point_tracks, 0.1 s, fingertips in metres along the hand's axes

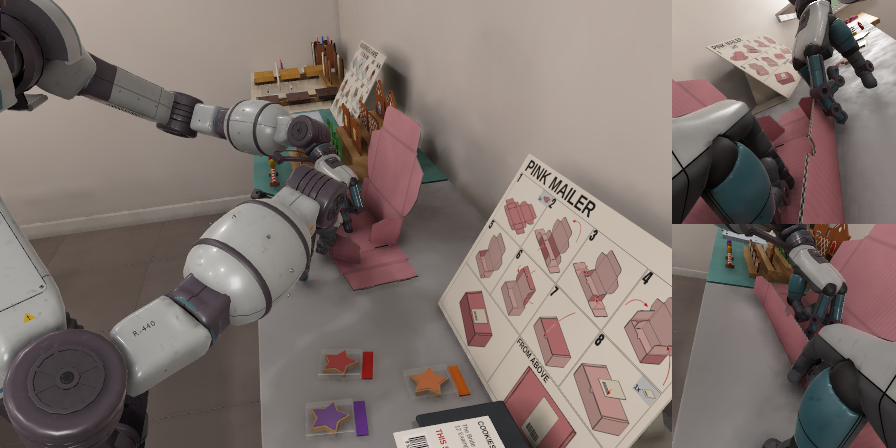R -47 76 1080, -15 82 55, 36 -47 81, 49, tips 22 14 150, 21 112 151, 8 55 93. L 27 2 1227, 23 96 15, -51 -1 86, 0, tips 29 -54 100, 25 -63 155, 9 -54 93. Base. Camera 571, -9 -89 -45
0: (320.0, 210.9, 1.014)
1: (304.8, 269.6, 1.052)
2: (318.3, 251.8, 1.108)
3 thumb: (0.022, 0.014, 0.150)
4 index: (0.021, 0.112, 0.151)
5 middle: (0.008, 0.055, 0.093)
10: (334.6, 172.9, 1.209)
11: (344.4, 223.8, 1.235)
12: (349.0, 223.9, 1.218)
13 thumb: (0.029, -0.054, 0.100)
14 index: (0.025, -0.063, 0.155)
15 middle: (0.009, -0.054, 0.093)
base: (0.000, 0.000, 0.000)

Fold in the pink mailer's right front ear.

0: (323.3, 210.6, 1.019)
1: (307.1, 269.9, 1.052)
2: (321.0, 252.2, 1.111)
3 thumb: (0.021, 0.014, 0.150)
4 index: (0.020, 0.117, 0.149)
10: (335.8, 182.4, 1.214)
11: (344.6, 232.8, 1.242)
12: (349.2, 233.3, 1.225)
13 thumb: (0.029, -0.055, 0.100)
14 index: (0.023, -0.071, 0.155)
